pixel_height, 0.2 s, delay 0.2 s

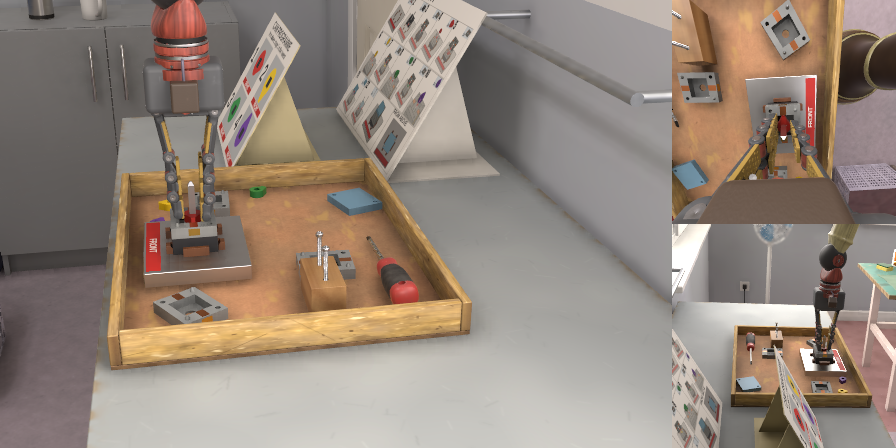R -182 409 1021, 0 100 0, -98 0 -18, 20. Base. Camera 494, 0 40 92, 100 0 0

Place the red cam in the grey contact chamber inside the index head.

R191200085500500500515 B500500500
